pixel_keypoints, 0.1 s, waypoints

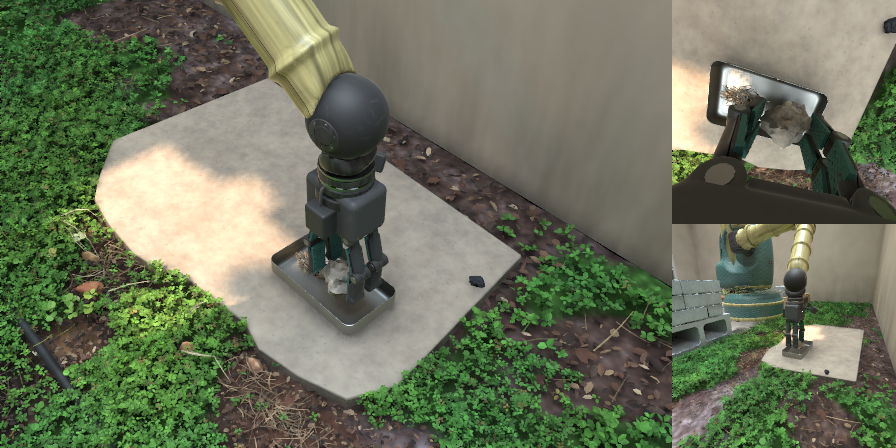R 11 56 866, 0 72 69, 68 51 -53, 58. Camera 721, 1 -72 -69

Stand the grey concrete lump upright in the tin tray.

R510466504490549501527593507
